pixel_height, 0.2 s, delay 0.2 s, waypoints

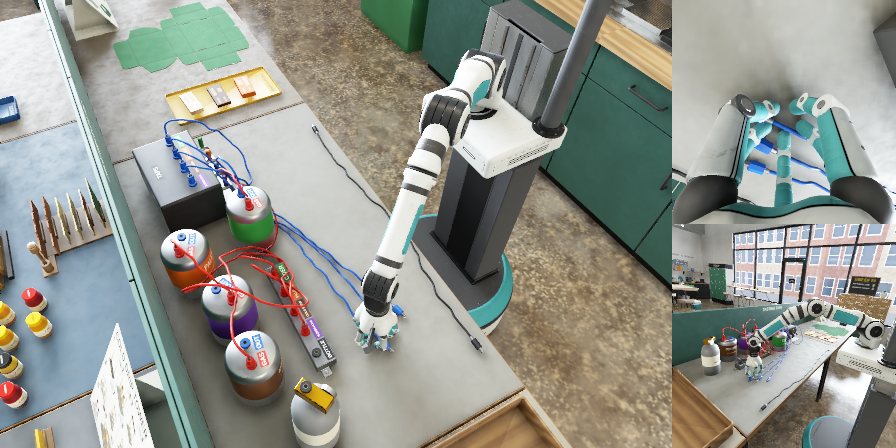R 97 1269 646, 0 100 -1, -36 1 93, 32, tips 0 -23 147, 23 -8 147, 14 20 147, -15 20 147, -24 -7 147. Base. Camera 1285, 0 78 63, 100 0 0

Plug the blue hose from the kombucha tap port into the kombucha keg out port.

R373335011500500500477t500511499i489504499m493490500r507490500l503500499 B500500500
